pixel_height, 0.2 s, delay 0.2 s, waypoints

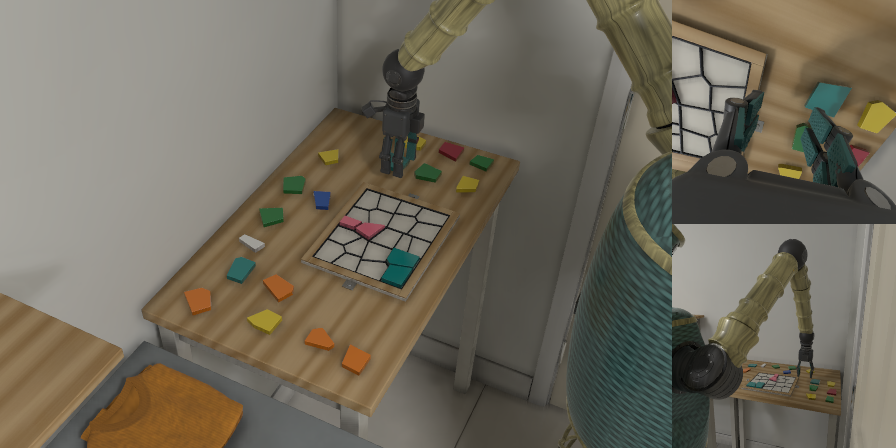R 132 1107 1472, 0 100 0, 45 0 89, 61. Base. Camera 1173, 0 66 75, 100 1 0

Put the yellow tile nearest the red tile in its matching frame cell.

R408137056501516500500 B500500500
